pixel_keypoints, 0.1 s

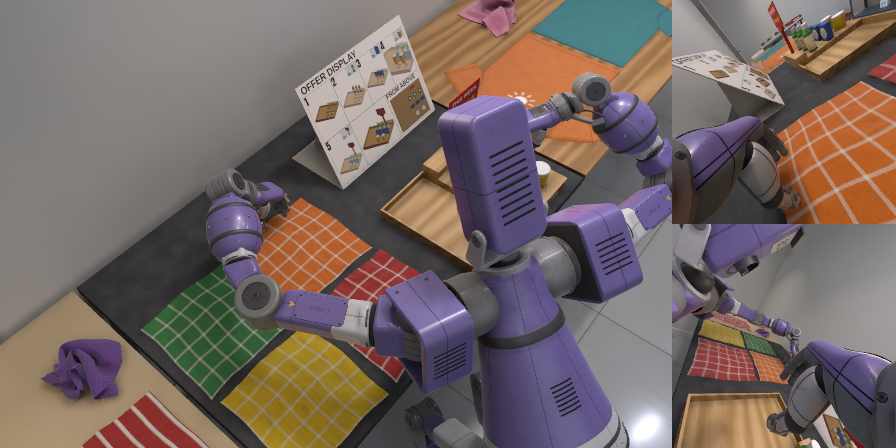R 395 -153 1448, -34 71 61, -91 -10 -40, 51, tips 15 14 124, 21 80 125, 4 80 125, -12 81 122. L -156 -11 1590, 4 64 77, -64 61 -47, 51, tips 15 -14 124, 21 -80 125, 4 -80 125, -12 -81 122. Base. Camera 1256, -3 -64 -77

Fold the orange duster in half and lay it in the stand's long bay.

R685336500671404500645400494t500500500i500500500m500500500r500500500 L431443500426506499448477501t500500500i500500500m500500500r500499500 B500500500
